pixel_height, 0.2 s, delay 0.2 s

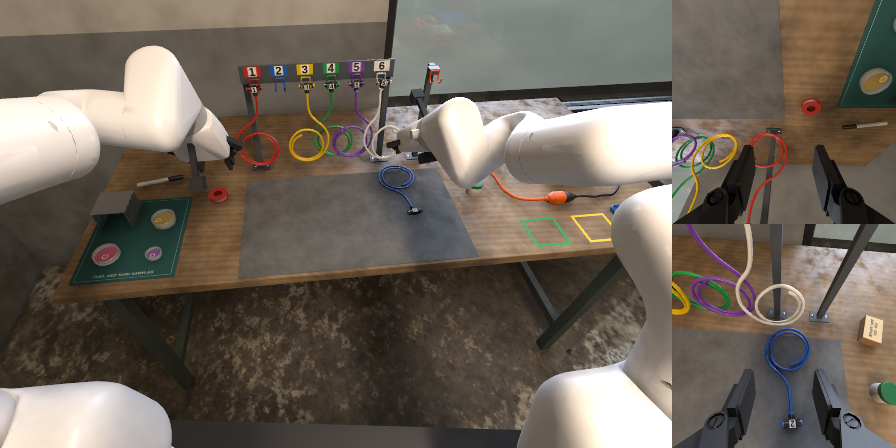R 184 511 740, -10 69 72, 98 -4 17, 54. L -260 468 620, 1 91 41, -100 4 -7, 54. Camera 704, 0 73 68, 100 0 0

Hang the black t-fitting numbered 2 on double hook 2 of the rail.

R419179121456492494500 L213160236500500500500
